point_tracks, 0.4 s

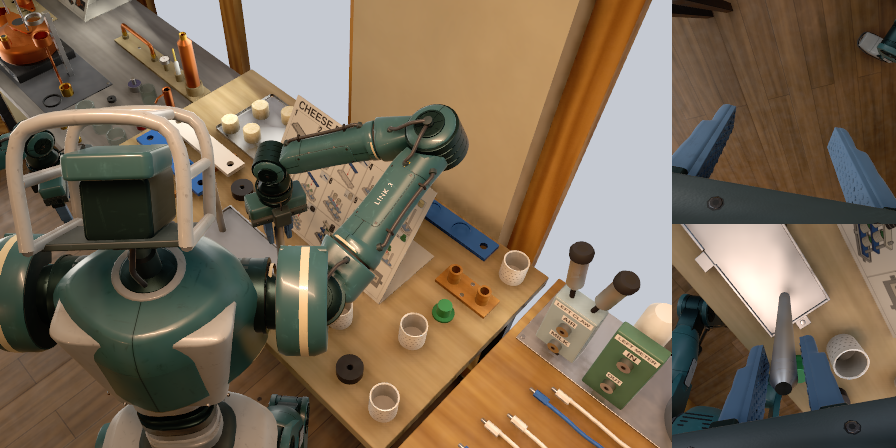R -115 21 1267, -1 62 78, 92 -30 24, 27. L -592 -36 1380, 0 63 78, 29 75 -60, 76. Base. Camera 1213, 0 -62 -78
0: (274.0, 194.2, 1.173)
1: (267.3, 236.6, 1.261)
2: (289.1, 229.7, 1.272)
10: (48.4, 169.0, 1.287)
11: (68.5, 222.7, 1.352)
12: (67.0, 191.1, 1.409)
base: (0.000, 0.000, 0.000)

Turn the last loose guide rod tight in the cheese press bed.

0: (273.6, 194.2, 1.173)
1: (274.2, 242.1, 1.252)
2: (281.8, 224.5, 1.280)
10: (48.3, 169.1, 1.287)
11: (68.6, 222.8, 1.352)
12: (67.0, 191.2, 1.409)
